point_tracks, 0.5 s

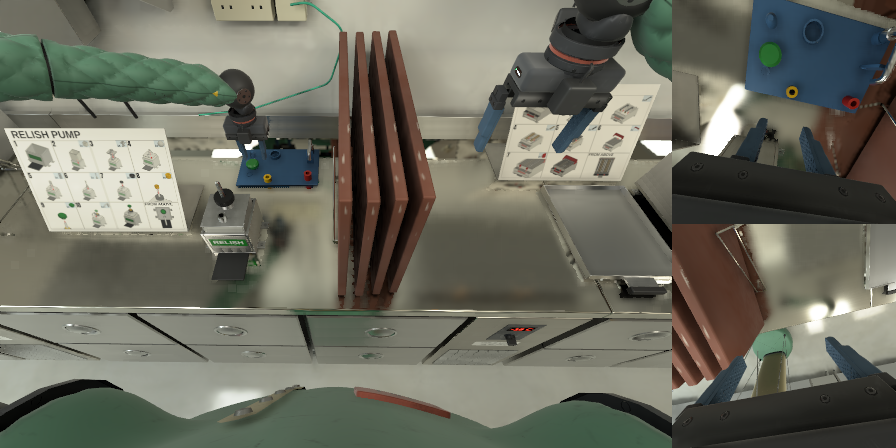R 279 -123 456, 0 58 82, 100 2 -1, 110. L -243 -206 901, 0 58 81, 100 0 0, 46. Base. Camera 1646, 0 -58 -82
0: (570.8, 60.3, 0.358)
1: (476.8, 140.7, 0.456)
2: (563.7, 141.9, 0.455)
10: (243.7, 119.4, 0.804)
11: (264.6, 154.0, 0.901)
12: (242.6, 154.0, 0.901)
base: (0.000, 0.000, 0.000)

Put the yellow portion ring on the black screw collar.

0: (571.4, 60.3, 0.358)
1: (477.3, 140.6, 0.457)
2: (564.0, 141.9, 0.455)
10: (253.9, 131.4, 0.871)
11: (272.3, 162.2, 0.969)
12: (251.8, 162.2, 0.969)
